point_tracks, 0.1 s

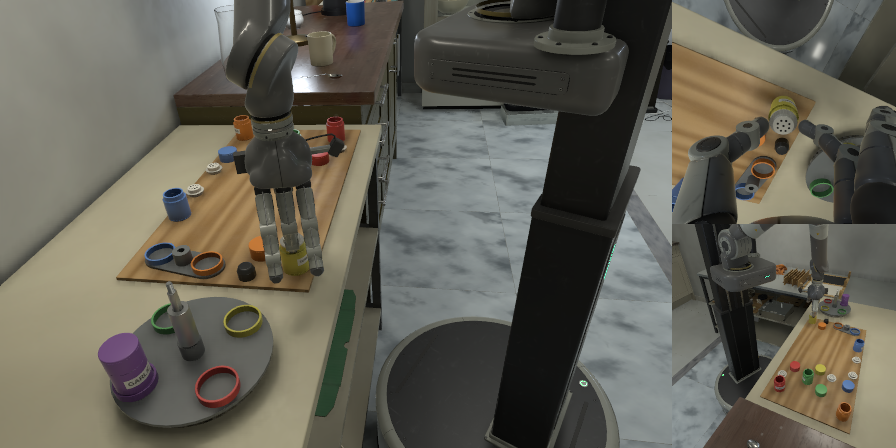R -77 12 784, 8 83 55, 17 53 -83, 39, tips 0 -32 176, 30 116 165, 0 30 178, -30 112 167. Base. Camera 533, -8 -82 -56
0: (278.6, 165.5, 0.718)
1: (287.6, 220.5, 0.809)
2: (290.6, 239.9, 0.760)
3: (0.000, -0.032, 0.176)
4: (0.030, 0.116, 0.165)
5: (0.000, 0.030, 0.178)
6: (-0.030, 0.112, 0.167)
base: (0.000, 0.000, 0.000)

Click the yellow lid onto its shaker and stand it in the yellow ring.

0: (277.0, 155.6, 0.712)
1: (286.1, 211.4, 0.805)
2: (289.2, 231.8, 0.752)
3: (0.000, -0.036, 0.176)
4: (0.030, 0.125, 0.157)
5: (0.000, 0.034, 0.178)
6: (-0.030, 0.124, 0.158)
